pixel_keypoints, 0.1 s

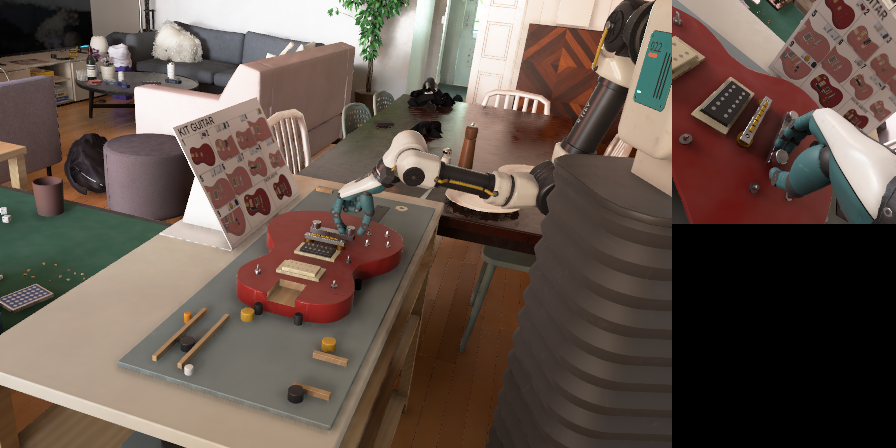R 36 9 1309, -8 91 40, -94 -20 27, 26, tips 15 26 124, 24 67 126, 6 68 125, -10 40 65, -22 40 57. Base. Camera 604, 9 -91 -40

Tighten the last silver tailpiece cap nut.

R520429501523505507506504492t500500500i500500500m500500500r500500501l500500502 B500500500
